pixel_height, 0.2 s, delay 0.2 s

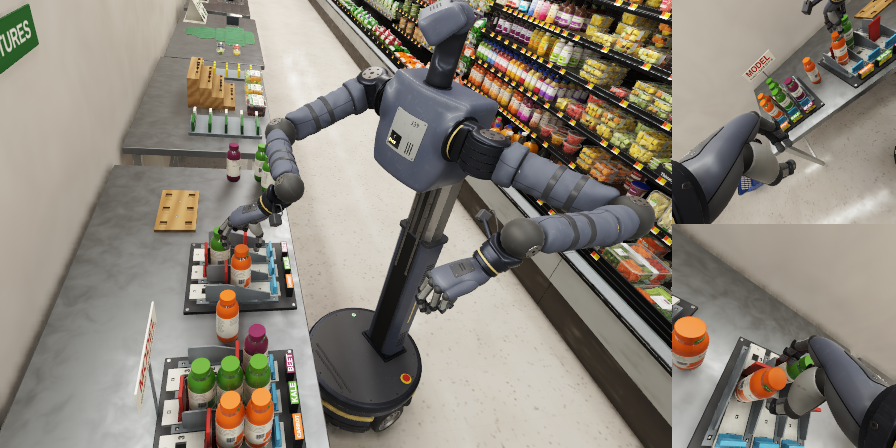R -137 734 856, -2 100 3, -100 -2 1, 60, tips 15 9 124, 23 84 126, 6 85 126, -10 41 63, -22 40 57. L 302 603 589, 1 100 1, 99 -1 16, 18, tips 15 -30 124, 24 -64 125, 6 -63 125, -10 -41 66, -21 -39 59. Base. Camera 921, 9 59 80, 99 -16 0

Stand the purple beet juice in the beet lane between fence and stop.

R239221211500484500501t500499500i500500500m500500500r500500502l500500501 L434304318500500500501t500501500i500500500m500500500r500500500l500500500
